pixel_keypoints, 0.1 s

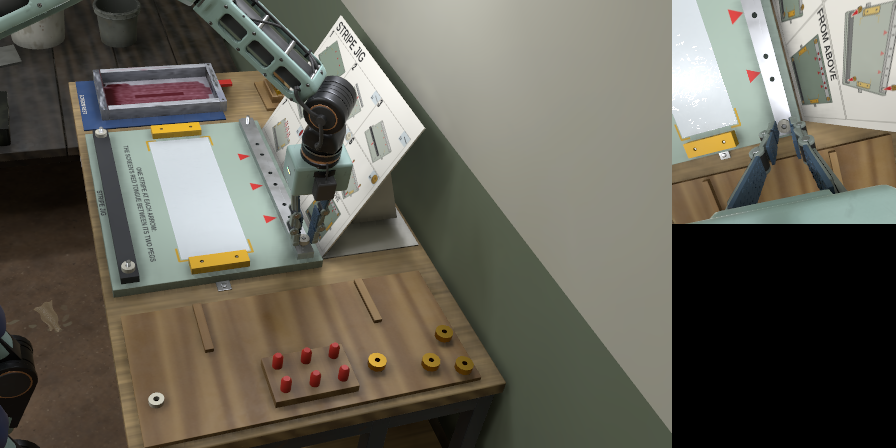R -54 14 1366, -16 68 72, 94 -11 32, 21. Base. Camera 943, 12 -77 -63

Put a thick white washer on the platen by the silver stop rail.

R478441503462515505473513500
